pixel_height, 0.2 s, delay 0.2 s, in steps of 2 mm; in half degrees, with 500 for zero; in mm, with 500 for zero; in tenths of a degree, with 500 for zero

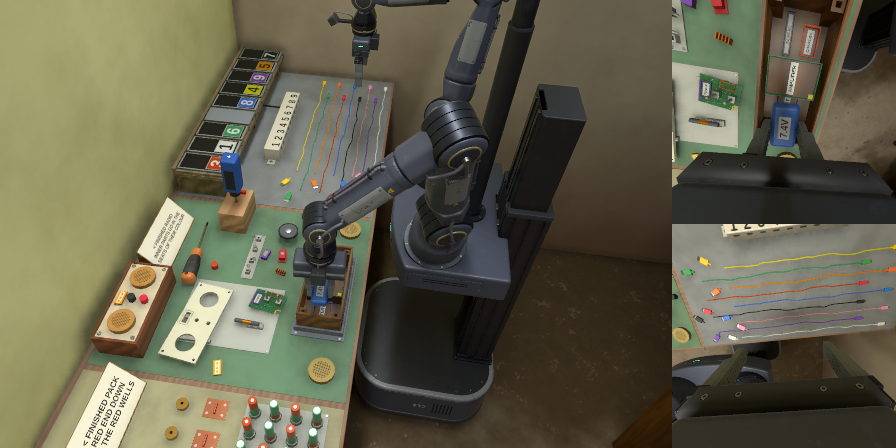R 87 798 1380, 0 100 0, 17 0 99, 110. L -20 968 713, 0 100 0, 100 0 -9, 36. Base. Camera 1890, 1 72 69, 100 -2 0

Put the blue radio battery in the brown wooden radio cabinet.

R360070546 L320293459500507500491 B500500500
